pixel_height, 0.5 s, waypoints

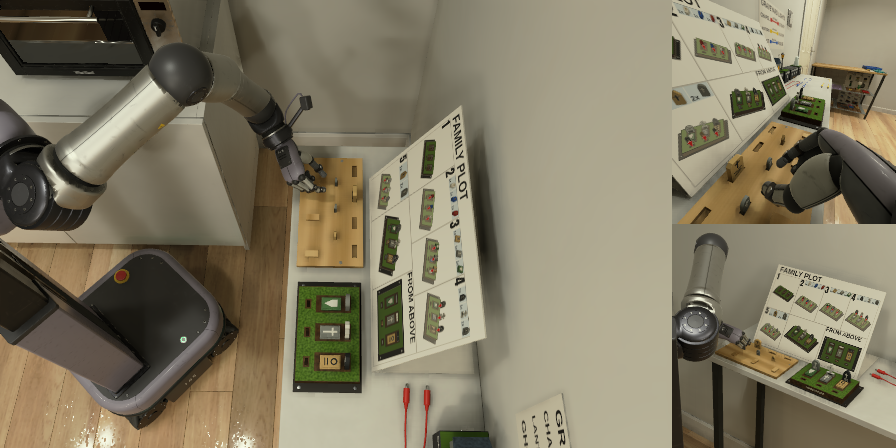R -28 1004 591, 68 73 -3, -3 0 -100, 12, tips 12 22 104, 12 57 105, 5 36 63, -8 34 56. Base. Camera 1065, 0 90 44, 100 0 0

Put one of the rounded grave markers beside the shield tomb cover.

R326175039500499496501t500499500i500499500m500500500r501500500 B500500500
